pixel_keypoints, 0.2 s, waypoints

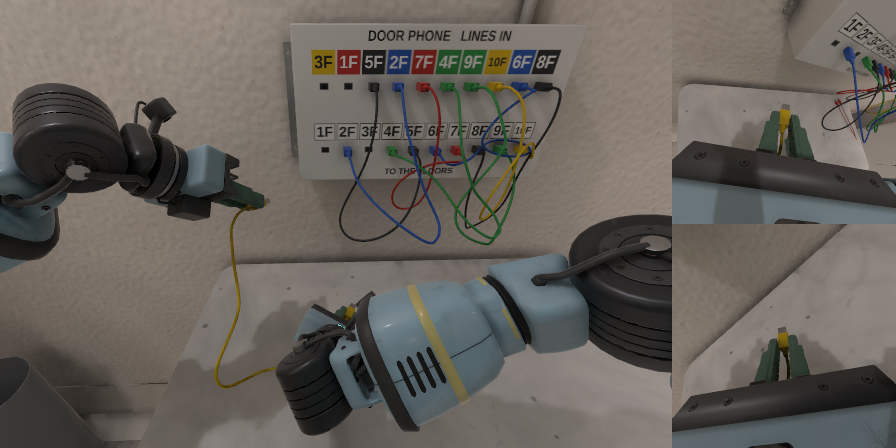R 21 168 509, 21 -2 98, 89 42 -18, 14. L -129 -34 422, 48 19 86, 88 -13 -46, 14. Base. Head 2 31. Camera 1208, 0 -86 -51

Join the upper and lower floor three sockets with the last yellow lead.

R516689436514635451525644459 L334361394421420436410424420 B500500500
